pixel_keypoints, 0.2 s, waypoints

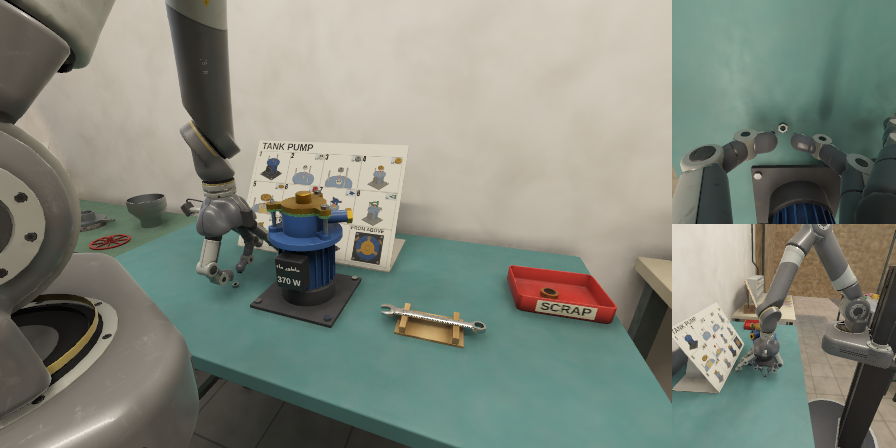R -213 106 684, 3 92 39, 41 -37 84, 15, tips 0 -20 158, 30 124 157, 0 18 161, -30 125 157. Camera 371, -2 -93 -36

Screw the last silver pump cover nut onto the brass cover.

R390498504392582500405568507t500500500i500499501m500500500r500500500
